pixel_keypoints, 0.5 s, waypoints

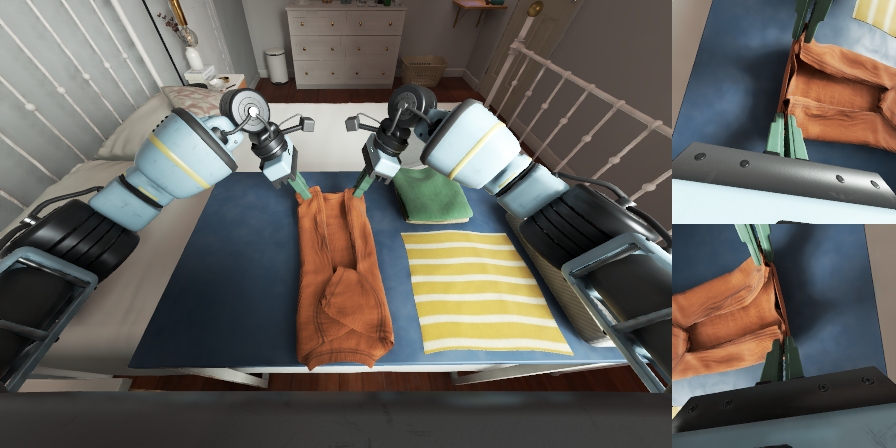R 53 -82 545, -42 63 65, -6 -74 67, 5. L -73 -76 537, 42 59 69, 8 73 -68, 4. Base. Head 0 52. Camera 1231, 0 -62 -78

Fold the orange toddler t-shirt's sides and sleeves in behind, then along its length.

R561370310526447353525432362 L429377307466452354466436363 B500500500
